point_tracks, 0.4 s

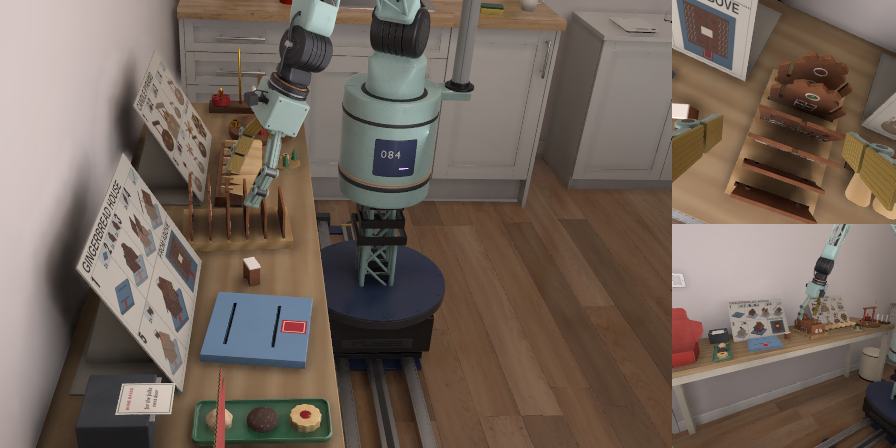R -212 -90 1729, -44 82 37, -35 -53 77, 152. Base. Camera 944, 6 -86 -50
0: (263.0, 137.7, 1.685)
1: (251.5, 202.6, 1.663)
2: (232.4, 165.3, 1.795)
base: (0.000, 0.000, 0.000)

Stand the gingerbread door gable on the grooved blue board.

0: (231.1, 140.4, 1.689)
1: (206.7, 201.4, 1.659)
2: (204.4, 166.1, 1.803)
